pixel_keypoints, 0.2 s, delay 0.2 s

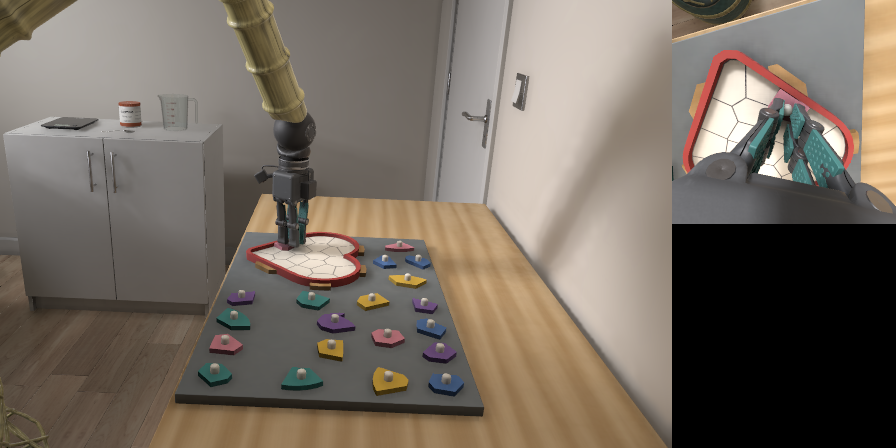R -95 25 1299, -5 94 33, 51 -26 82, 12. Base. Camera 1310, 4 -94 -33

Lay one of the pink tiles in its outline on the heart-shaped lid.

R457437500449521496461512505 B500500500
